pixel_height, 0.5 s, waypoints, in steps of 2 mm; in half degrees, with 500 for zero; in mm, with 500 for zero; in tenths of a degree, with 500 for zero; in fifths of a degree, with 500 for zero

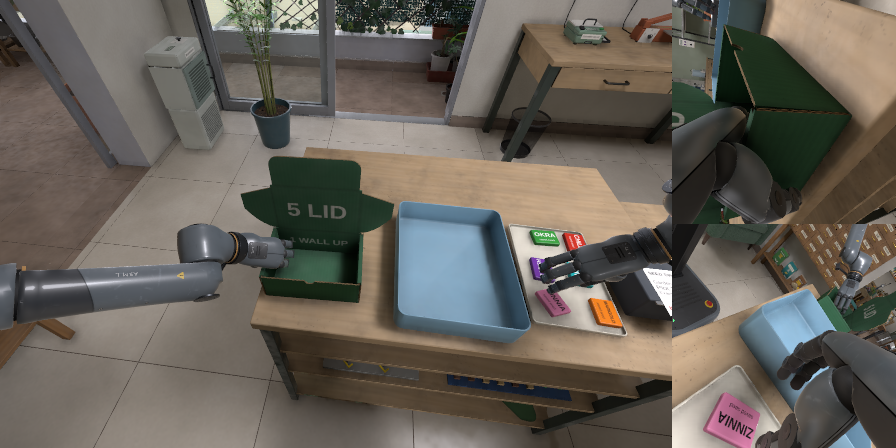R 484 565 333, -5 98 20, -99 -3 -10, 60, tips 17 9 124, 27 85 125, 6 85 125, -16 85 121. L -154 625 441, -4 80 59, -100 -8 3, 16, tips 16 -31 123, 25 -63 124, 6 -63 124, -14 -64 121. Base. Head 0 49. Camera 1436, 0 75 66, 100 0 0

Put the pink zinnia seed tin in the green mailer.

R567282435500500500501t500500500i500500500m500499500r500500500 L273256405500500500499t500500500i500500500m500500500r500500500 B500500500
